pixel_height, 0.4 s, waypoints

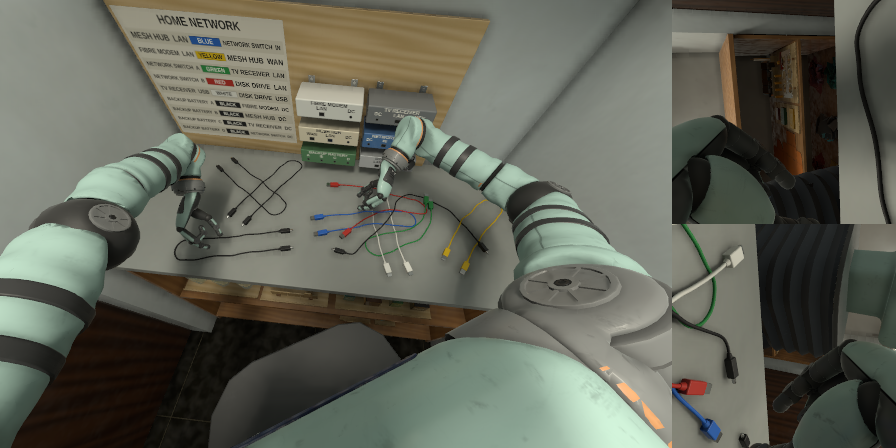R 85 458 379, -68 73 2, -3 0 -100, 17, tips 12 19 104, 13 59 105, 5 36 62. L -283 488 271, 58 75 -31, 47 0 88, 16, tips 12 -19 105, 13 -59 105, 6 -36 63. Base. Head -22 50. Camera 570, 3 83 55, 100 -4 0

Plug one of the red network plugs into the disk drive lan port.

R354209094501450498499t500500500i500500500m500500500 L211238082500500500501i500500500m500500500 B500500500 E501500
